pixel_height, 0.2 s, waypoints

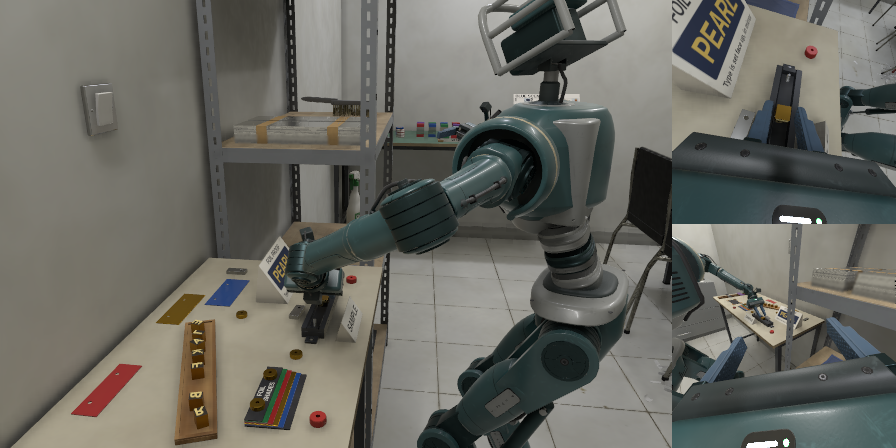R 349 248 1508, -77 7 -63, -63 -26 74, 110. L -34 486 1011, 12 64 76, 99 0 -16, 31. Base. Camera 534, 0 31 95, 100 1 0

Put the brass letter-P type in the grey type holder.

R455141286 L322295039500500500500
